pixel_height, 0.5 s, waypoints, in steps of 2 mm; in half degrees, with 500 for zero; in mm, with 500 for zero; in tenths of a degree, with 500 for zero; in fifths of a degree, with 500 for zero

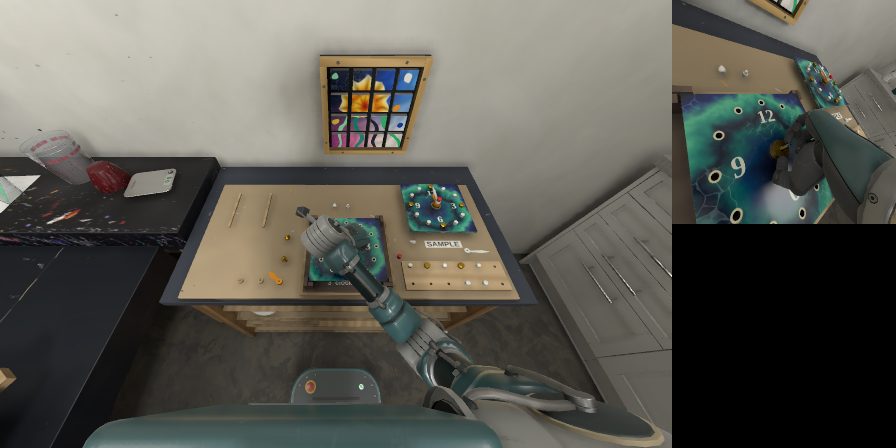R 36 596 345, -1 100 2, 73 -1 68, 11, tips 16 29 107, 18 65 108, 6 45 62, -10 43 56, -22 42 51. Base. Head 0 54. Camera 1454, 0 81 59, 100 0 0

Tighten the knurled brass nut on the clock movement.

R346246429499525499489t504510494i502489495m500500500r500499500l500500500 B500499500 E503500
